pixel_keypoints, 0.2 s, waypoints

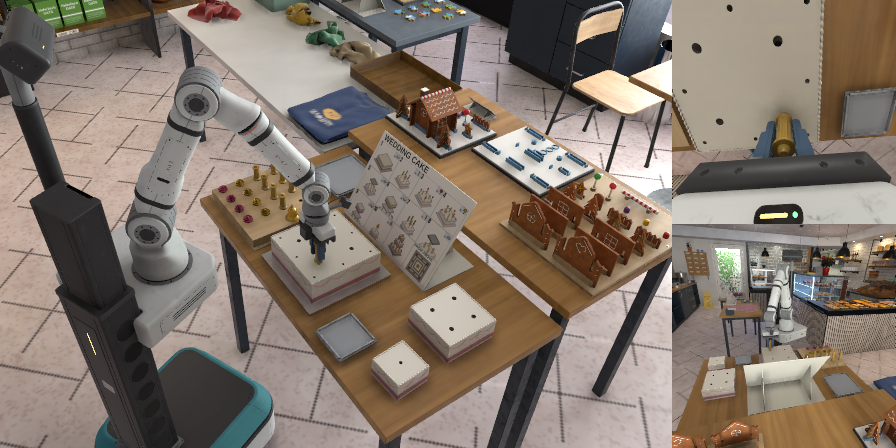R -50 79 1730, 0 76 65, 55 54 -63, 23. Base. Camera 1330, 1 -75 -66

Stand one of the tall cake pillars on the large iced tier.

R480496504479542500483548508
